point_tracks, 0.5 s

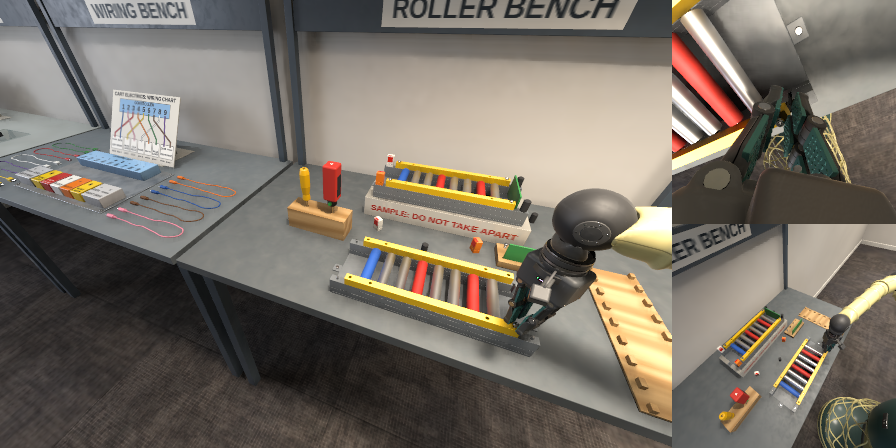R 358 179 520, 0 80 59, 40 55 -74, 14. Base. Camera 541, 0 -80 -61
0: (553.1, 273.3, 0.448)
1: (515.1, 310.0, 0.532)
2: (531.4, 324.4, 0.507)
base: (0.000, 0.000, 0.000)

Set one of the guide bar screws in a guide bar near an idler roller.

0: (558.0, 263.8, 0.446)
1: (517.2, 300.6, 0.533)
2: (537.5, 317.9, 0.502)
